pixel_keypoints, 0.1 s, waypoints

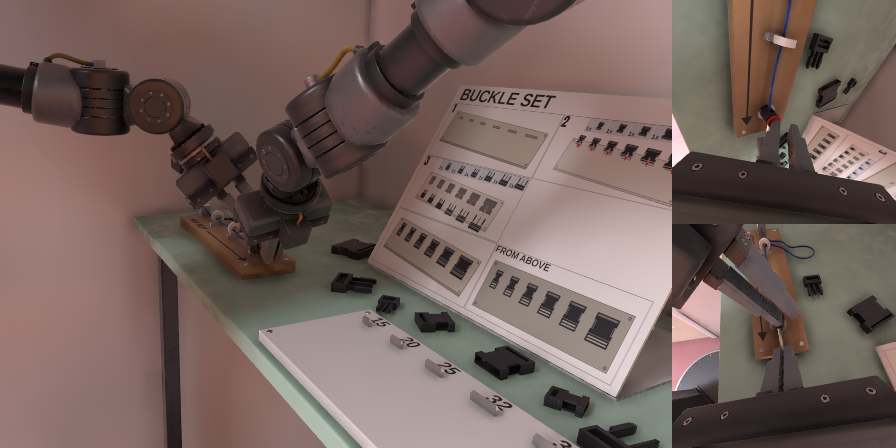R -87 37 819, -23 56 79, 86 -26 44, 3. L -106 -1 857, 60 75 26, 72 -66 24, 13. Base. Camera 1064, 4 -97 -25

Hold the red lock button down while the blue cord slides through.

R465470459442553465455547463 L369404501434490502415516501
